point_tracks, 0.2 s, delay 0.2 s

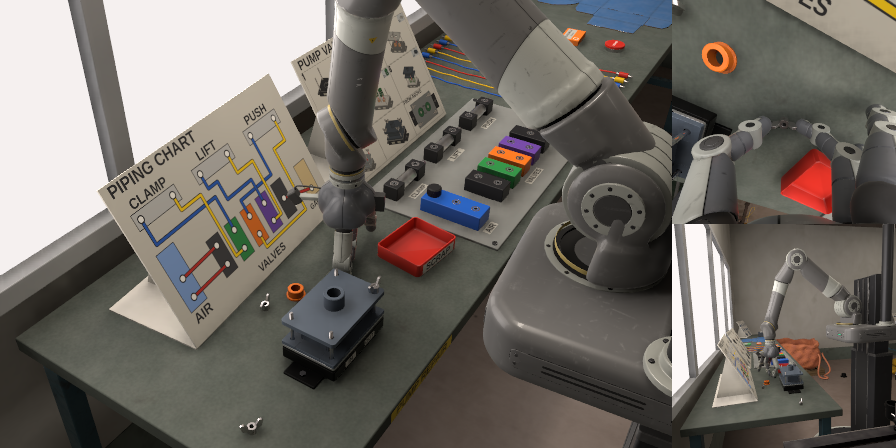R 21 67 1354, 1 80 59, 16 -59 79, 32, tips 0 -29 176, 30 111 168, 0 26 178, -30 110 168. Camera 1671, 0 -80 -60
0: (346.1, 205.8, 1.282)
1: (344.2, 268.8, 1.333)
2: (348.3, 250.9, 1.374)
3: (0.000, -0.029, 0.176)
4: (0.030, 0.111, 0.168)
5: (0.000, 0.026, 0.178)
6: (-0.030, 0.110, 0.168)

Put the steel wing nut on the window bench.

0: (346.5, 206.5, 1.282)
1: (344.4, 268.8, 1.335)
2: (348.2, 252.0, 1.373)
3: (0.000, -0.028, 0.176)
5: (0.000, 0.025, 0.178)
